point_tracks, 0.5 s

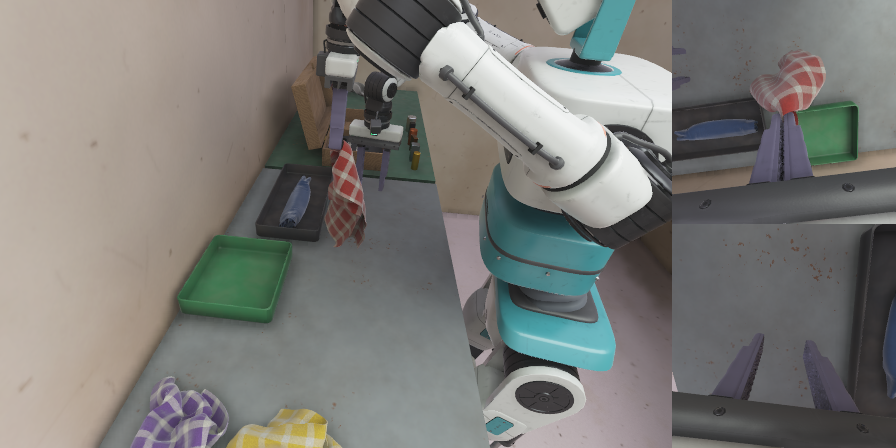R 94 -111 1036, -4 81 58, -96 -20 22, 50. L 0 -162 741, -9 80 59, -11 58 -81, 2. Base. Camera 624, 4 -81 -58
0: (373.8, 141.5, 0.966)
1: (381.9, 184.8, 1.029)
2: (357.1, 180.2, 1.044)
10: (341.0, 77.0, 0.670)
11: (334.3, 142.5, 0.732)
12: (335.5, 137.9, 0.750)
base: (0.000, 0.000, 0.000)

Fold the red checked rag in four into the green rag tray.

10: (340.9, 82.6, 0.674)
11: (334.1, 147.5, 0.734)
12: (335.5, 142.3, 0.754)
base: (0.000, 0.000, -0.001)
